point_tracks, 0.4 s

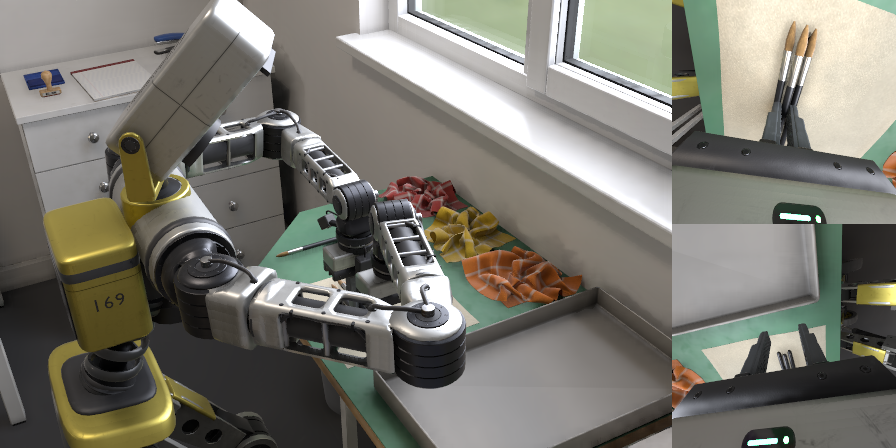R 95 175 1287, 5 86 50, -90 25 -35, 40. L 42 140 1447, 5 86 50, 91 -25 34, 10. Base. Camera 875, -5 -86 -50
0: (392.5, 269.4, 1.226)
1: (409.5, 325.6, 1.297)
2: (377.1, 336.7, 1.276)
10: (355.3, 243.7, 1.387)
11: (365.0, 297.4, 1.452)
12: (350.5, 302.0, 1.442)
base: (0.000, 0.000, 0.000)

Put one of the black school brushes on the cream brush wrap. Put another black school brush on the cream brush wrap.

0: (392.5, 269.5, 1.226)
1: (409.5, 325.7, 1.297)
2: (377.0, 336.7, 1.276)
10: (355.2, 244.0, 1.387)
11: (368.6, 296.6, 1.455)
12: (346.7, 303.5, 1.439)
